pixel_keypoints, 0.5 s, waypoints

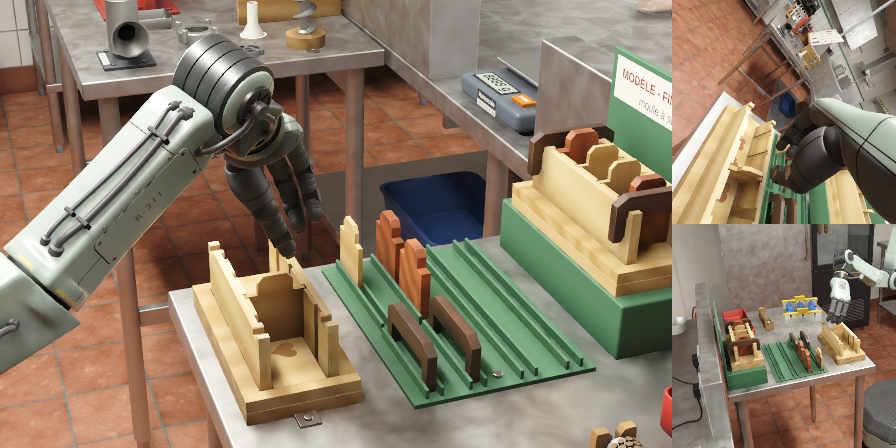R -56 8 1200, 31 81 50, -8 -50 86, 24, tips 19 34 148, 27 78 150, 5 78 150, -16 78 145. Base. Camera 694, 0 -89 -45

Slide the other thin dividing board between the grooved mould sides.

R453336582470498561493472558t500499501i500500500m500500500r500500500 B500500500
